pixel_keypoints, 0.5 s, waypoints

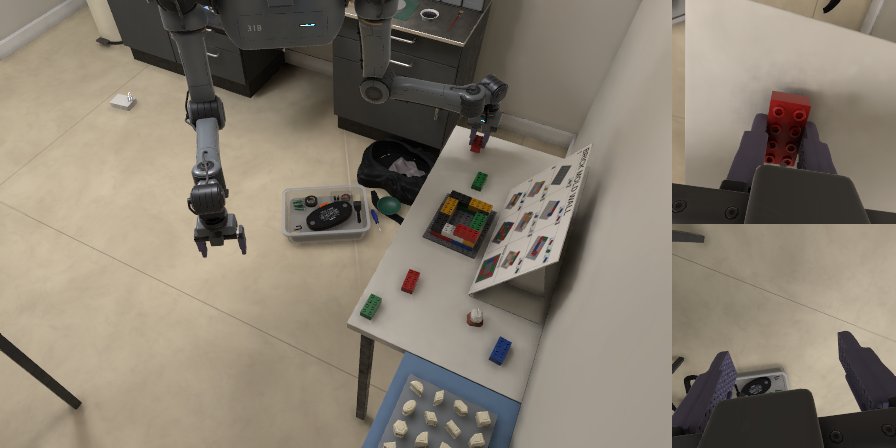R -301 69 1369, 1 62 79, -100 8 -5, 94. L 468 -271 1674, 1 62 79, 92 31 -25, 30. Base. Camera 1193, -1 -62 -79

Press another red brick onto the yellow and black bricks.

R379495500 L656376394651423402644420399
